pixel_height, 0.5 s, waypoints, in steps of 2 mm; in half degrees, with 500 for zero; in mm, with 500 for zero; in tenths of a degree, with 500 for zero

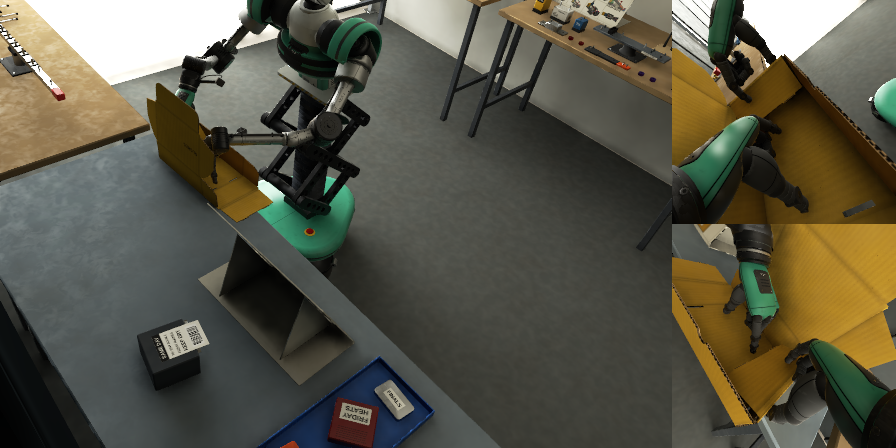R -362 1189 1582, -2 99 -10, -29 -10 -95, 47, tips 14 7 124, 15 94 124, 6 44 75, -10 40 66, -21 39 59. L -282 1246 1461, -2 100 -1, 73 1 -69, 72, tips 15 13 123, 16 -105 124, 6 -44 74, -10 -40 66, -21 -39 60. Base. Camera 2059, 9 70 71, 99 -12 0

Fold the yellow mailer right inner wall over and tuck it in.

R183133431510487497486t500507500i500484501m500500499r501499500l500500500 L203175397501500499485t498482504i501514504m500499501r500500501l500500501 B500500500
